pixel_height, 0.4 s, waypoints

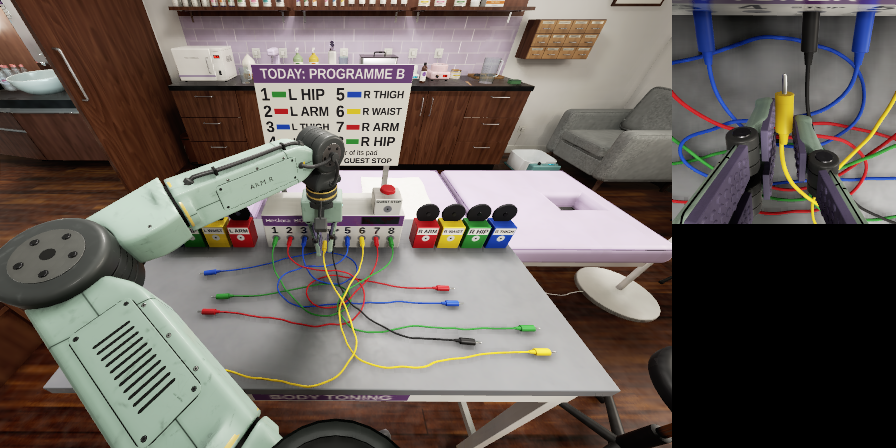R -28 424 442, 0 100 3, 100 0 -1, 12. Base. Head 0 39. Camera 511, 0 63 78, 100 0 0

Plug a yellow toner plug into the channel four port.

R316245055500501501488 B500500500
